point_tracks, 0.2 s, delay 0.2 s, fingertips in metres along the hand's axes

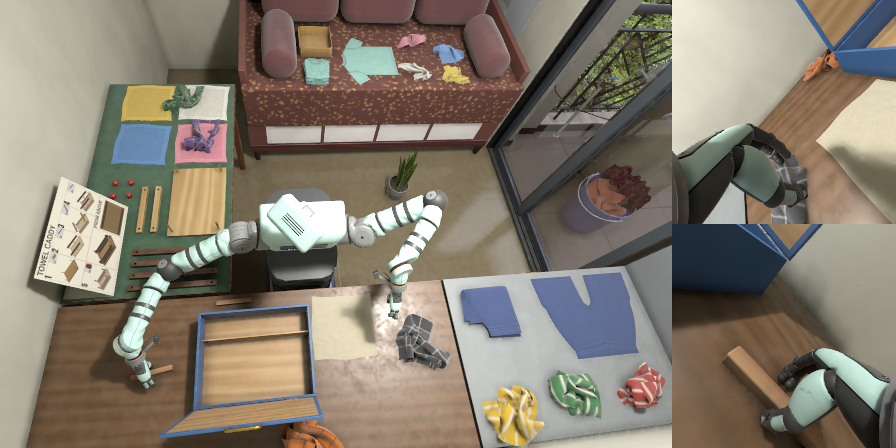R -696 571 1403, -9 45 89, 28 87 -41, 40, tips 12 13 104, 18 65 105, 3 66 105. L 206 322 1421, -9 45 89, -10 -89 44, 36, tips 13 -15 105, 18 -64 105, 4 -64 105. Base. Camera 1580, 9 -45 -89
0: (139.1, 370.8, 1.297)
1: (150.6, 365.7, 1.415)
2: (151.8, 382.1, 1.391)
3 thumb: (0.012, 0.013, 0.104)
4 index: (0.018, 0.065, 0.105)
5 middle: (0.003, 0.066, 0.105)
10: (396.3, 298.7, 1.314)
11: (387.6, 299.8, 1.433)
12: (390.0, 314.3, 1.408)
13 thumb: (0.013, -0.015, 0.105)
14 index: (0.018, -0.064, 0.105)
15 middle: (0.004, -0.064, 0.105)
base: (0.000, 0.000, 0.000)

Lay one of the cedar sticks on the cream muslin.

0: (139.2, 370.7, 1.297)
1: (150.7, 366.8, 1.414)
2: (151.8, 380.7, 1.393)
3 thumb: (0.012, 0.018, 0.104)
4 index: (0.018, 0.061, 0.105)
5 middle: (0.003, 0.061, 0.105)
10: (396.3, 298.5, 1.314)
11: (387.6, 299.6, 1.433)
12: (390.1, 314.3, 1.409)
15 middle: (0.004, -0.064, 0.106)
